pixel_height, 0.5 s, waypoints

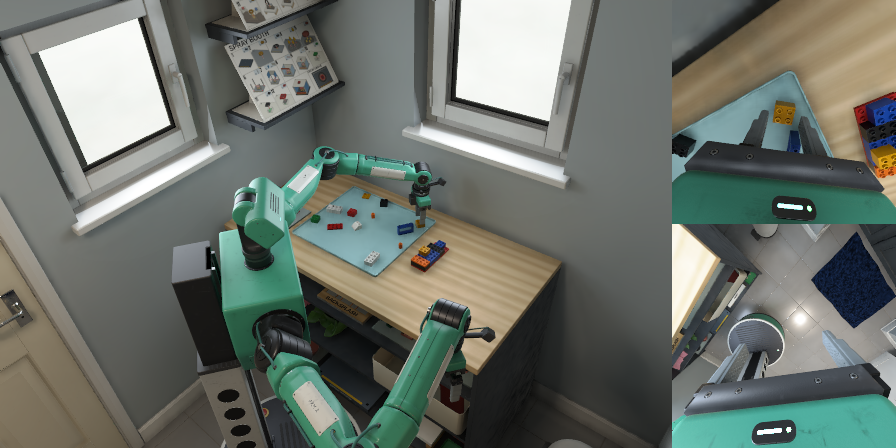R 171 1103 778, 0 100 0, 20 0 -98, 110. L 226 1328 1688, -1 100 0, 18 0 -98, 45. Base. Camera 1374, -5 62 78, 100 8 0

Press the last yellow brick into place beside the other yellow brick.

L420220026500500500500 B500500500
